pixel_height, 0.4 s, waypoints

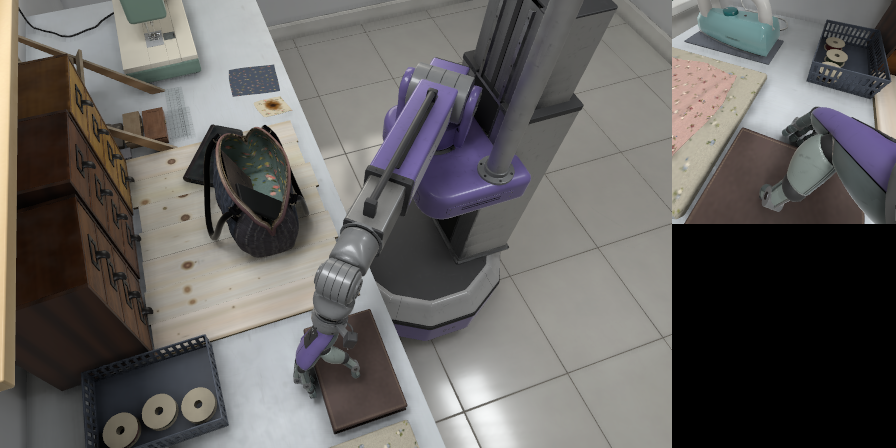R -9 969 270, 43 83 -34, -89 35 -28, 77, tips 15 1 122, 21 93 122, 4 93 123, -13 94 120, -28 94 103. Camera 1016, 0 84 55, 100 0 0

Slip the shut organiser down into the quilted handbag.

R357371042500499500499t500500500i500500500m500500500r500500500l500500500
